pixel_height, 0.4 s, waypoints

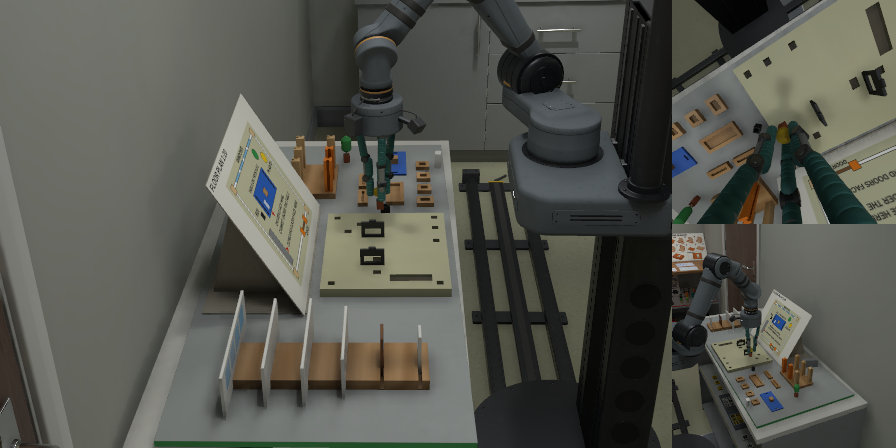R 58 858 1685, 1 100 0, 17 0 -99, 22. Base. Camera 958, -2 48 87, 100 4 0

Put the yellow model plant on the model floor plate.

R362202080500495501478 B500500500
